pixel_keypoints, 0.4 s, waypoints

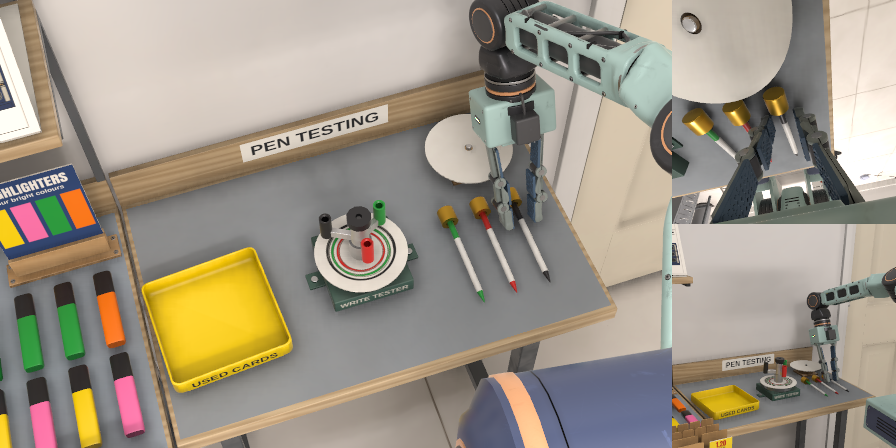R 251 -21 1362, 16 82 54, 96 -27 12, 28. Base. Camera 1159, -6 -56 -83

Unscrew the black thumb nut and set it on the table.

R666341467650463472688451471
